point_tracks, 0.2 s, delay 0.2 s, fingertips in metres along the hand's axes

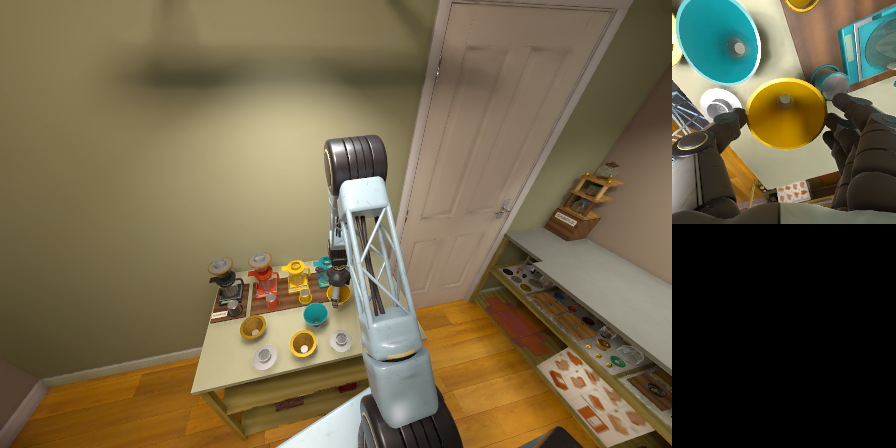R 12 318 1040, 0 80 60, 23 -58 78, 105, tips 0 -62 176, 30 72 178, 0 66 179, -30 72 178. Base. Camera 999, 0 -82 -58
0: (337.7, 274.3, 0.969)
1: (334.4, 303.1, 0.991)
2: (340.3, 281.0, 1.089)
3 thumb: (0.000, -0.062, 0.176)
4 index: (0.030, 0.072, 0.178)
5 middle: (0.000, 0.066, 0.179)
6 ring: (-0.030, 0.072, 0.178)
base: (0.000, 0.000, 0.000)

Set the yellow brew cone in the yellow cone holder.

0: (322.4, 254.7, 0.967)
1: (320.1, 282.7, 0.995)
2: (326.4, 264.8, 1.081)
3 thumb: (0.000, -0.053, 0.177)
5 middle: (0.000, 0.056, 0.180)
